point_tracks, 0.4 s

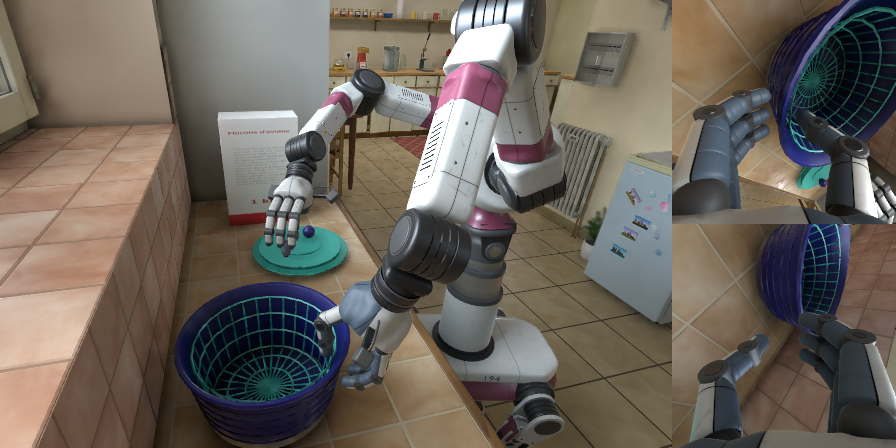R -105 41 783, -15 90 -40, -10 -42 -90, 32, tips 0 -26 145, 23 24 146, 0 24 146, -23 24 146. L 8 195 563, -41 73 55, -83 -54 10, 28, tips 0 23 144, 23 -23 147, 0 -23 147, -23 -23 147. Camera 567, 2 -89 -46
0: (294.8, 191.6, 0.831)
1: (285.9, 247.7, 0.806)
2: (280.3, 238.1, 0.759)
3: (0.000, -0.026, 0.145)
4: (0.023, 0.024, 0.146)
5: (0.000, 0.024, 0.146)
6: (-0.023, 0.024, 0.146)
10: (379.3, 306.5, 0.497)
11: (326.5, 346.9, 0.565)
12: (354.2, 366.1, 0.560)
13: (0.000, 0.023, 0.144)
14: (0.023, -0.023, 0.147)
15: (0.000, -0.023, 0.147)
16: (-0.023, -0.023, 0.147)

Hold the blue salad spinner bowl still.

0: (294.9, 191.5, 0.831)
1: (286.0, 247.6, 0.806)
2: (280.4, 238.0, 0.759)
10: (378.8, 306.3, 0.497)
11: (328.1, 348.3, 0.565)
12: (351.6, 364.6, 0.561)
13: (0.000, 0.019, 0.145)
14: (0.023, -0.018, 0.147)
15: (0.000, -0.018, 0.147)
16: (-0.023, -0.018, 0.147)
